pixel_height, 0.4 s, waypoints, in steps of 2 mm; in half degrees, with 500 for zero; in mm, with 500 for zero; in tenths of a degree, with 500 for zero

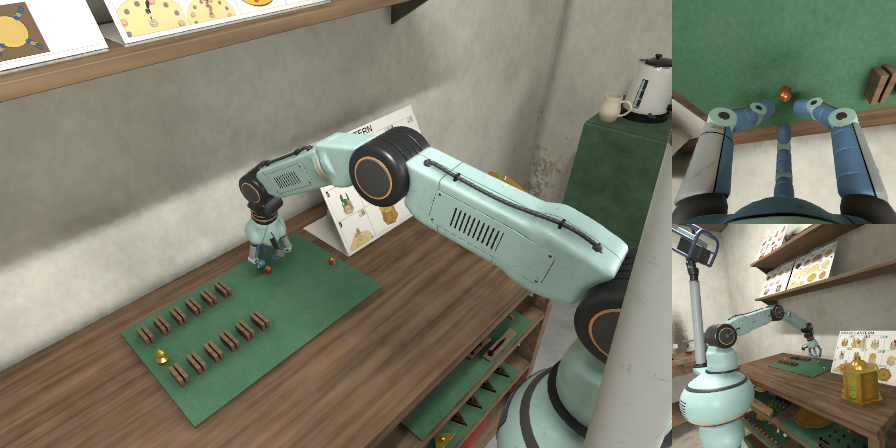R -206 720 907, -12 96 24, -99 -13 3, 27, tips 0 -21 147, 19 10 147, -19 11 146. Base. Camera 1587, -3 57 82, 100 5 0

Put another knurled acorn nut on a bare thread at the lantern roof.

R267266414501499500500t500501500i499499500m500500500 B500500500
